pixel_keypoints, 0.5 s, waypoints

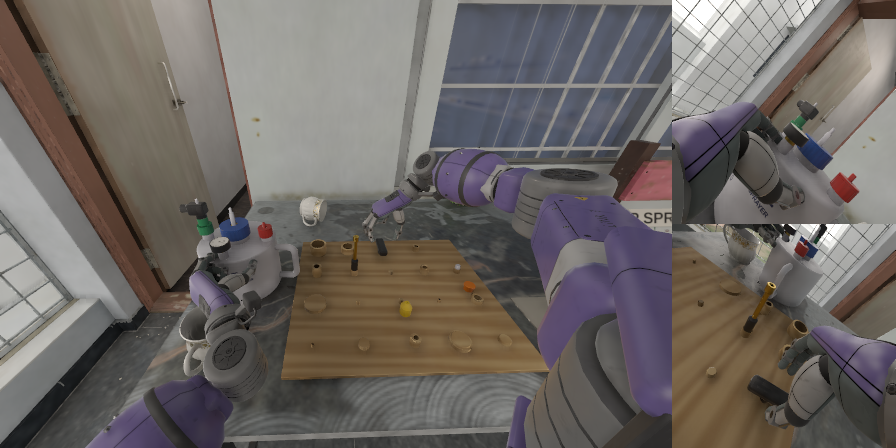R 139 36 669, 0 86 51, -100 1 -2, 53, tips 15 13 124, 24 81 125, 6 81 125, -10 40 66. L -215 76 481, 8 -40 91, 97 23 2, 42, tips 15 -8 124, 15 -85 125, 6 -44 74, -10 -40 66. Base. Head -48 31. Camera 442, 0 -86 -51

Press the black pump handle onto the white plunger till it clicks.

R549473524554527522535527523t500508500i500492500m500491500r500500500 L361614504410558503384549504t500500500i498502500m500500500r500500500 B500500500 E500500
